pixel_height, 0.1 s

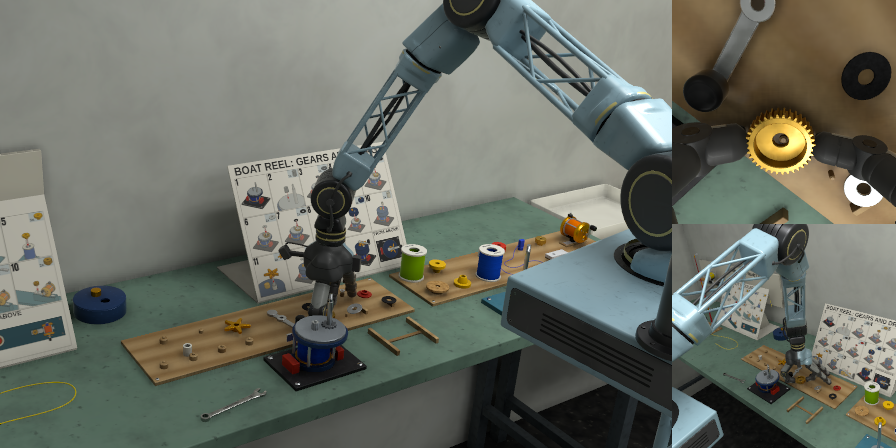R 38 915 1615, 0 100 -1, 24 1 97, 42, tips 0 -36 160, 30 120 161, 0 29 159, -30 120 161. Base. Camera 926, 3 40 92, 100 -7 0

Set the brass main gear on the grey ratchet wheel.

R324308032500500500484t500504497i500492506m500495499r500492506 B500500500
